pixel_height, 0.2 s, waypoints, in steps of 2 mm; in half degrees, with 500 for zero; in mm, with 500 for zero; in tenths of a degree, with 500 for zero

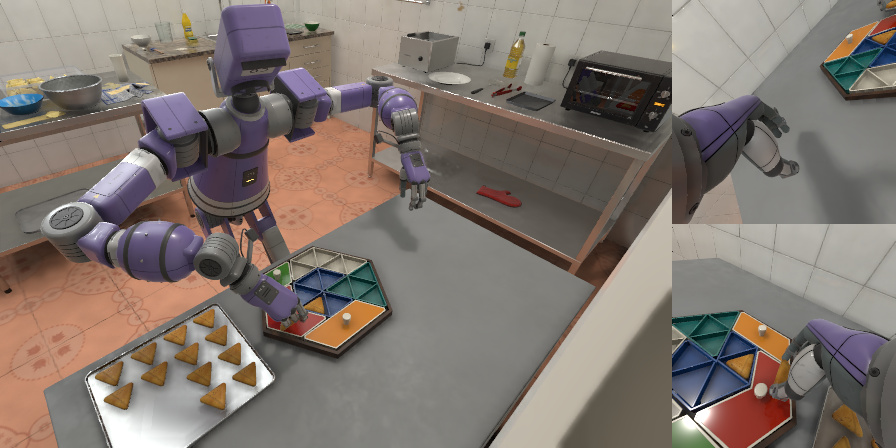R -87 649 503, 18 94 28, 83 1 -56, 28, tips 15 16 125, 15 74 125, 6 44 66, -10 42 59. L 226 594 877, 0 100 0, -36 0 93, 50, tips 15 -15 125, 24 -79 126, 7 -79 125, -10 -40 66. Base. Camera 1602, 1 62 79, 100 -2 0

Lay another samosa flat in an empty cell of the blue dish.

R310301477505486496485t500506500i500495499m500499501r500499501 L407198504500500500499t500500500i500500500m500500500r500499500 B500500500
